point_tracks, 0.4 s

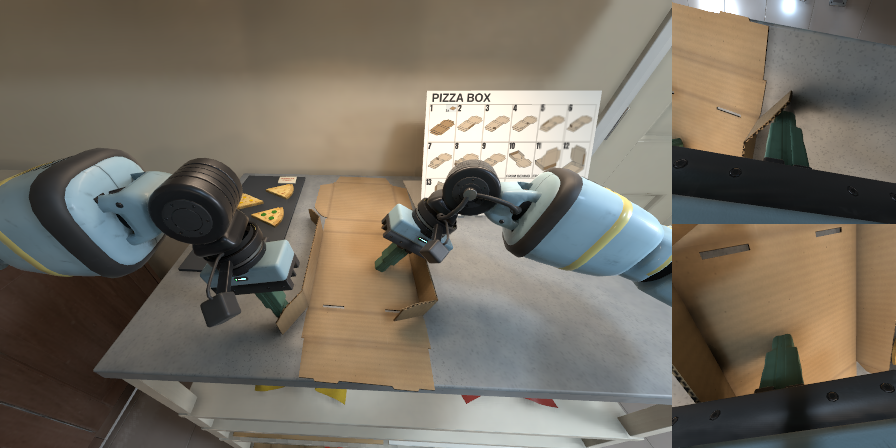R 91 79 455, -50 64 59, -86 -43 -26, 0. L -87 133 365, 26 76 59, -96 15 23, 0. Base. Head 3 39. Camera 363, 0 -78 -63
0: (425.0, 224.3, 0.385)
1: (385.1, 265.0, 0.458)
2: (376.9, 261.0, 0.453)
10: (242.4, 255.9, 0.294)
11: (274.4, 307.5, 0.368)
12: (285.9, 306.7, 0.363)
base: (0.000, 0.000, 0.000)
head: (0.048, 0.680)

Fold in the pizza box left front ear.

0: (421.9, 229.3, 0.393)
1: (383.7, 269.2, 0.465)
2: (375.5, 265.4, 0.460)
10: (278.9, 272.0, 0.280)
11: (301.8, 322.6, 0.354)
12: (314.3, 322.2, 0.349)
head: (0.047, 0.679)
